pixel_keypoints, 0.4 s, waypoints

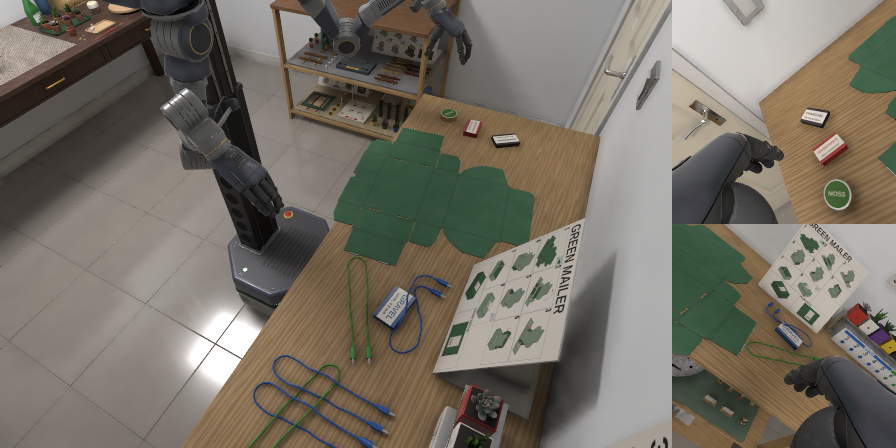R -180 -62 907, 5 63 77, 88 34 -33, 96, tips 15 -12 123, 21 106 124, 4 106 125, -13 107 122, -28 104 102. L 343 -525 1239, 5 63 77, -88 -34 33, 96, tips 15 12 123, 21 -106 124, 4 -106 125, -13 -107 122, -28 -104 102. Base. Camera 848, -5 -63 -77

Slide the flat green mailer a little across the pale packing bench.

R420451593411489582449513586 L609241567 B500500500
